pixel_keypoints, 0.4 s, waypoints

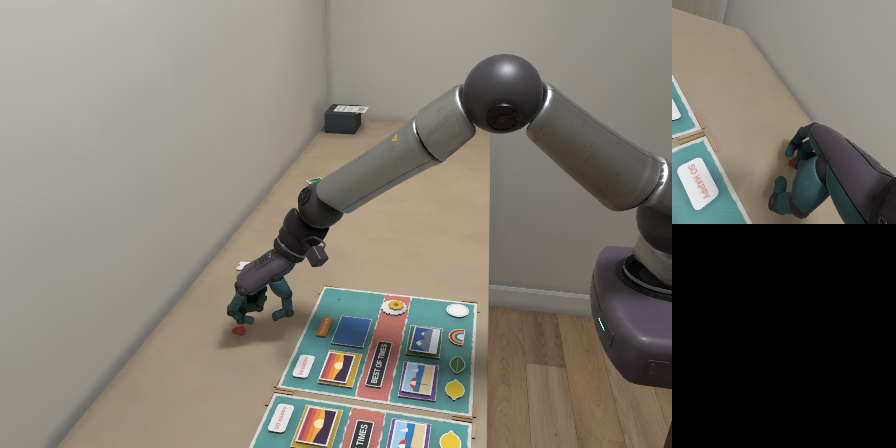R -128 173 1042, 2 89 45, -98 11 -19, 18, tips 17 23 106, 17 68 107, 7 44 73, -10 40 65, -21 39 59. Base. Camera 1439, -2 -90 -45

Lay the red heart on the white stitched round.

R396564541413644542390652535t500500500i500502500m500500501r500500501l500500501 B500500500
